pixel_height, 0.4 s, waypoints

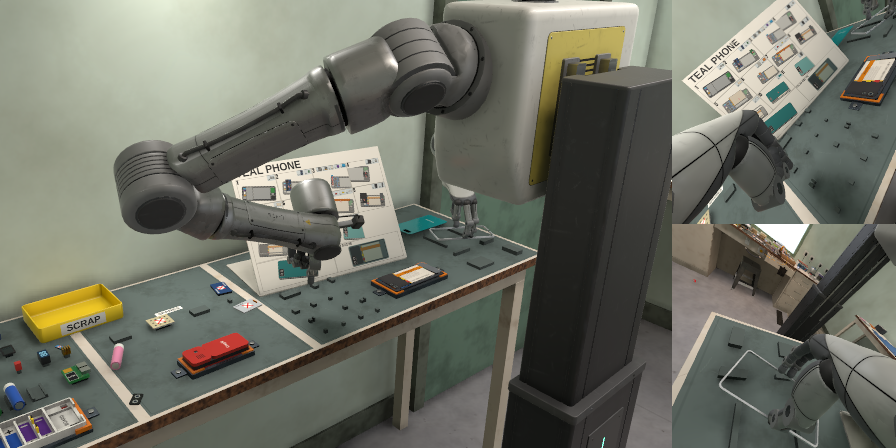R 356 647 1617, 1 100 0, 21 -1 -98, 56, tips 13 15 134, 26 86 135, 7 89 135, -11 46 60. L -43 599 1197, 0 100 0, 25 0 -97, 0, tips 23 -48 87, 19 -52 135, 6 -47 80, -11 -43 72. Base. Camera 697, 1 37 93, 100 -2 0

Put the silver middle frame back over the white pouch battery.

R462231050500537500485t501510499i499494500m500497499r500499501 L309278098t500500501i500499500m500500500r500500500 B500500500
